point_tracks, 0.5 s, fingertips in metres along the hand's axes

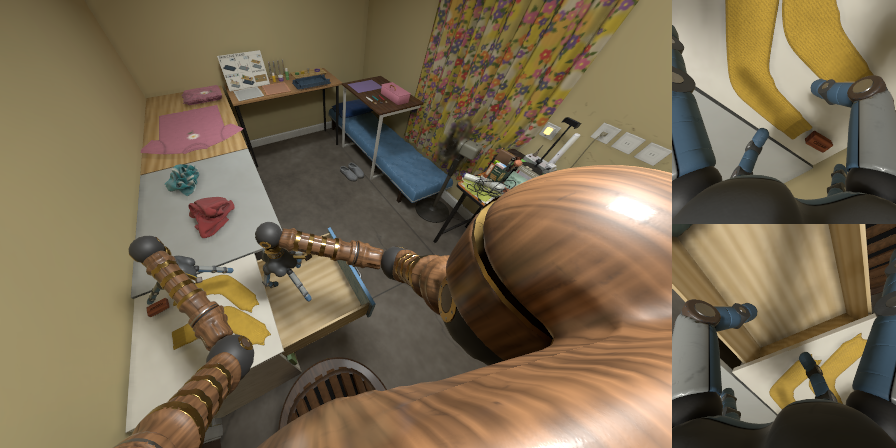R -206 209 919, 1 62 79, -71 56 -43, 93, tips 0 -63 179, 146 0 157, 0 50 179, -146 0 157. L -564 251 891, 0 62 78, 43 71 -56, 93, tips 0 63 179, 146 0 158, 0 -49 179, -146 0 157. Base. Camera 1753, 0 -62 -79
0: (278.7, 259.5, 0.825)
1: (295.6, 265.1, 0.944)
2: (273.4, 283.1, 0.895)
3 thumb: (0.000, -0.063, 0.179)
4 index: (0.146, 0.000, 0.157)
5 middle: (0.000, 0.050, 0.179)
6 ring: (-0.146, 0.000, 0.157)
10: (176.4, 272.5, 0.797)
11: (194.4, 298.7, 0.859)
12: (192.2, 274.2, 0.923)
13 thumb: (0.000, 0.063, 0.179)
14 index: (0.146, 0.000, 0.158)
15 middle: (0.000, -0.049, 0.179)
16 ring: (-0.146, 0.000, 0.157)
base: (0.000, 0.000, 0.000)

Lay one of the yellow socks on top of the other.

0: (246.1, 272.9, 0.811)
1: (262.8, 279.5, 0.922)
2: (247.6, 292.7, 0.888)
3 thumb: (0.000, -0.038, 0.179)
5 middle: (0.000, 0.033, 0.179)
10: (154.9, 275.2, 0.821)
11: (171.6, 296.6, 0.893)
12: (175.2, 279.4, 0.938)
13 thumb: (0.000, 0.038, 0.179)
14 index: (0.147, 0.000, 0.157)
15 middle: (0.000, -0.033, 0.179)
16 ring: (-0.146, 0.000, 0.158)
